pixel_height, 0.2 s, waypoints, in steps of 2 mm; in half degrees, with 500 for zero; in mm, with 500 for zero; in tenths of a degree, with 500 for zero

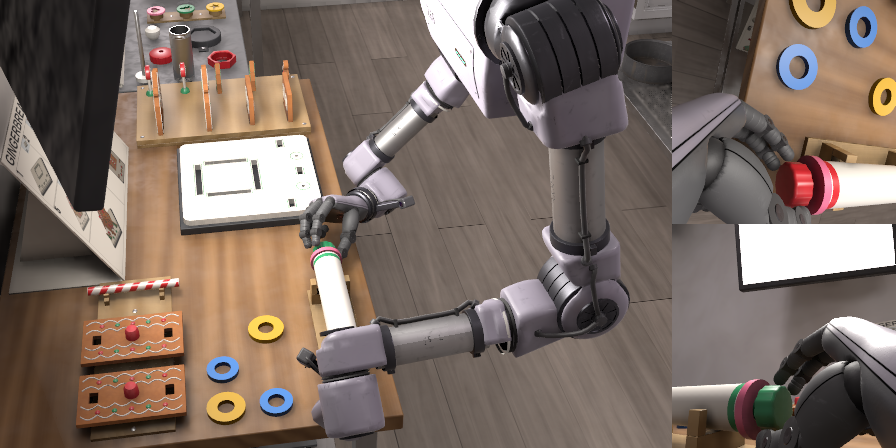R -18 1011 1242, -26 33 -91, -63 -77 -10, 43, tips 15 18 124, 23 75 125, 5 75 125, -11 40 66, -27 38 59. L 21 1011 951, 31 24 92, 45 -89 8, 43, tips 15 -18 124, 23 -76 125, 5 -76 125, -11 -40 66, -27 -37 59. Base. Camera 1926, 0 61 79, 100 0 0

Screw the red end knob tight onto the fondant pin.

R325248457500499500501t499500500i500500500r500501499l500500500 L350375457500501499501t500500500i500499500m500500501r500500500l500500500 B500500500
